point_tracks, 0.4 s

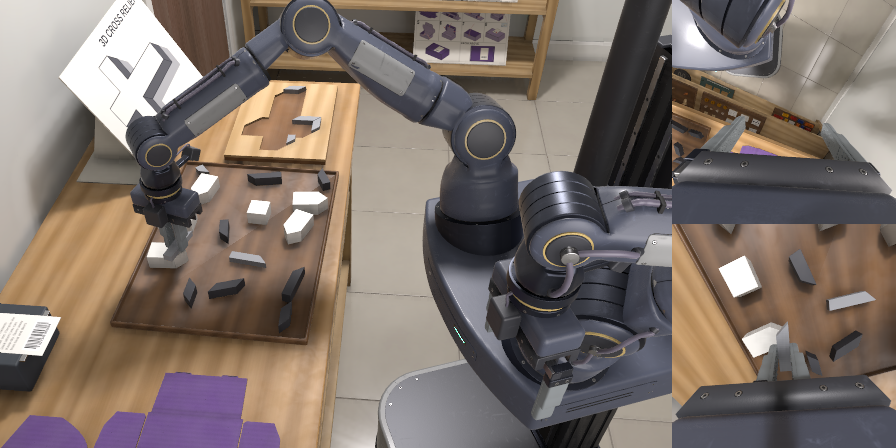R -293 32 1211, 1 73 69, 93 25 -27, 16. L 206 158 749, 1 72 69, 26 67 -70, 110. Base. Camera 930, -1 -72 -69
0: (162.7, 190.9, 1.128)
1: (166.6, 238.1, 1.216)
2: (183.7, 243.1, 1.206)
10: (537.6, 293.4, 0.666)
11: (544.2, 411.7, 0.703)
12: (492.3, 318.2, 0.795)
base: (0.000, 0.000, 0.000)

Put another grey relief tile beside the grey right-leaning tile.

0: (196.2, 150.4, 1.208)
1: (199.1, 198.0, 1.294)
2: (212.6, 201.0, 1.287)
10: (537.5, 292.9, 0.666)
11: (544.1, 411.2, 0.704)
12: (492.2, 317.9, 0.795)
